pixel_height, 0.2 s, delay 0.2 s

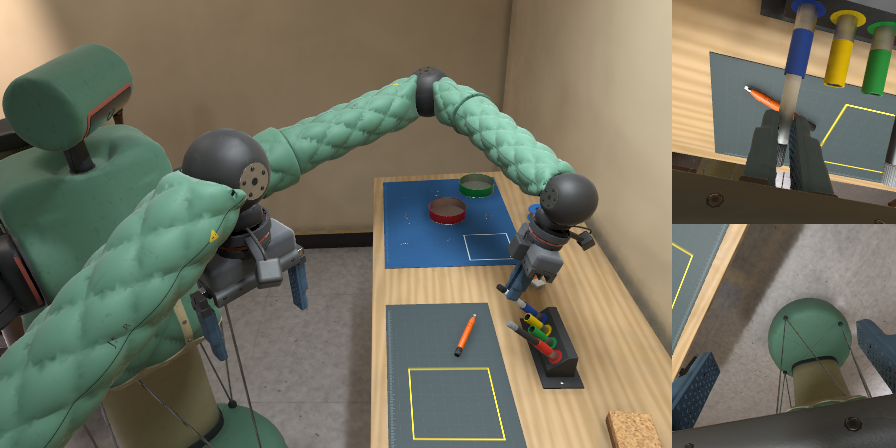R -132 429 459, 0 100 0, -75 0 -66, 110. L 275 646 731, -34 94 2, -7 0 -100, 11. Camera 759, -5 54 84, 100 9 0

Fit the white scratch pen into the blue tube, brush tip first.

R261322330500500500500 L512290112500500500516
